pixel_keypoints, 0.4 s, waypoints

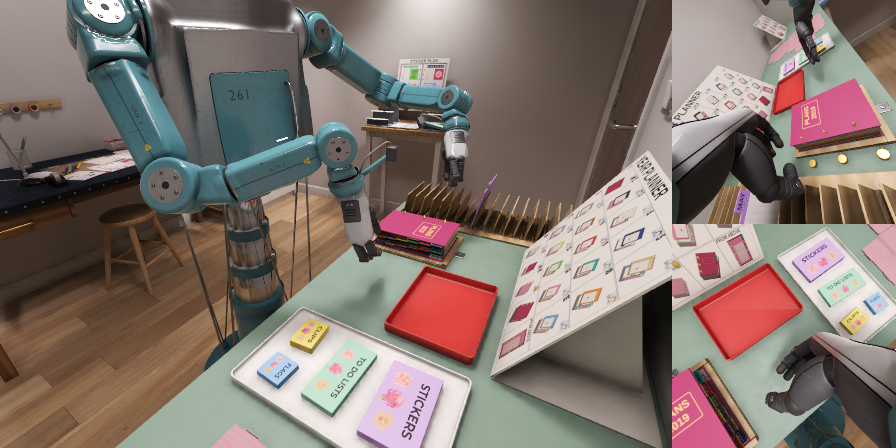R 82 32 689, 41 36 84, -10 93 -34, 31, tips 15 24 124, 21 70 125, 4 70 125. L 296 -101 876, 2 90 43, 6 -43 90, 17, tips 17 -25 107, 17 -69 108, 6 -44 74. Base. Camera 427, -2 -90 -44

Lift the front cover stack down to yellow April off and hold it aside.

R543492616565500588562529602t500504500i500497499m500498499 L617368500609434504612442496t500499499i500500500m500500500 B500500500
